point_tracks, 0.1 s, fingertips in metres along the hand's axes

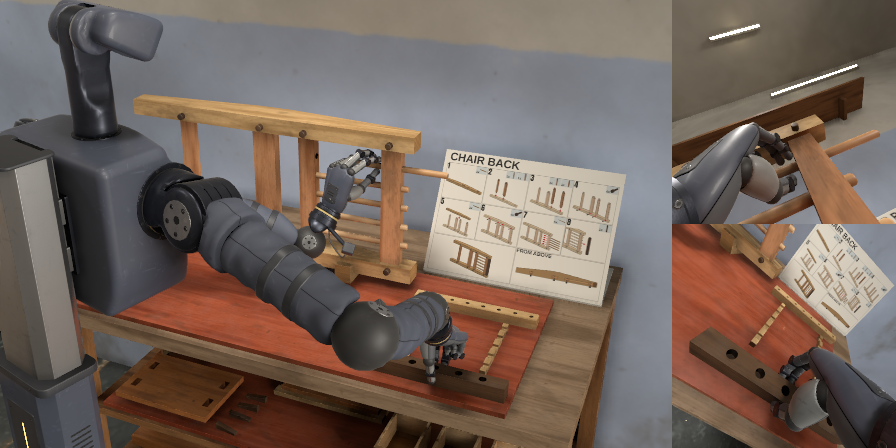R 190 283 1629, 1 90 43, 41 -40 82, 26, tips 15 27 124, 24 67 125, 6 67 125, -10 43 56, -22 42 51. L 84 -128 1868, 73 -47 49, 10 79 61, 20, tips 15 -29 124, 24 -64 126, 6 -65 126, -10 -40 66, -21 -39 59. Base. Camera 1000, -1 -90 -43
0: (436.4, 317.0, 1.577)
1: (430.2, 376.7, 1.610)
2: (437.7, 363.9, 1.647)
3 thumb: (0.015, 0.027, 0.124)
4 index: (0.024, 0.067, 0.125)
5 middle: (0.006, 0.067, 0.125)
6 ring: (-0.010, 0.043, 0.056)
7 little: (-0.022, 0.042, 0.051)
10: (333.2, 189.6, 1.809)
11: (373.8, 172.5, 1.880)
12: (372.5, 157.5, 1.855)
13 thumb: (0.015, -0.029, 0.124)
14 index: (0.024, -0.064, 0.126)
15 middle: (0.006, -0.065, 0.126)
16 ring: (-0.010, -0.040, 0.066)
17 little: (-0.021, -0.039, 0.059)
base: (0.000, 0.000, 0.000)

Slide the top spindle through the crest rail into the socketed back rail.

0: (436.4, 317.1, 1.577)
1: (431.5, 374.6, 1.616)
2: (436.6, 366.1, 1.641)
3 thumb: (0.020, 0.067, 0.106)
4 index: (0.021, 0.046, 0.118)
5 middle: (0.005, 0.045, 0.115)
7 little: (-0.021, 0.042, 0.051)
10: (333.2, 189.7, 1.809)
11: (373.7, 170.7, 1.877)
12: (372.7, 159.4, 1.858)
13 thumb: (0.015, -0.034, 0.124)
14 index: (0.024, -0.058, 0.126)
15 middle: (0.006, -0.059, 0.126)
